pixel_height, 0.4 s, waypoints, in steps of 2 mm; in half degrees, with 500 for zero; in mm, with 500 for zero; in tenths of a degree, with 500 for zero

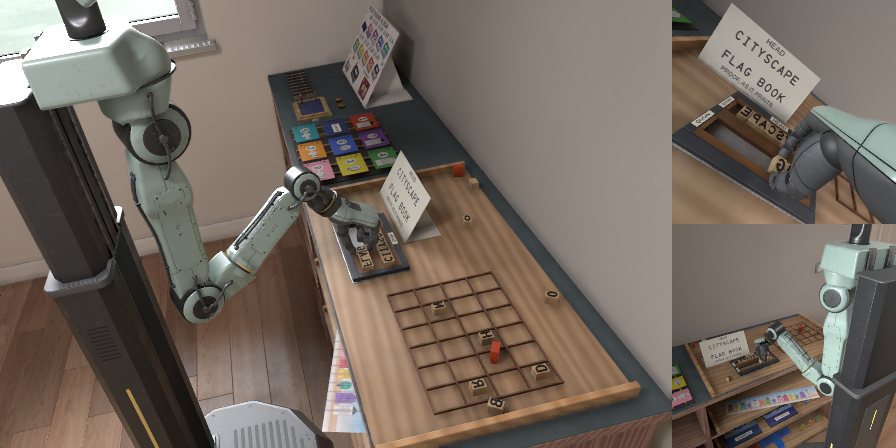R -39 918 1162, 0 100 0, 98 0 20, 15, tips 20 30 149, 21 75 150, 8 54 76, -14 52 67. Base. Camera 1802, -7 58 81, 99 12 0

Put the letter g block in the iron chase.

R362246442500500500507t500495500i499508500m500501502r500499503 B500500500
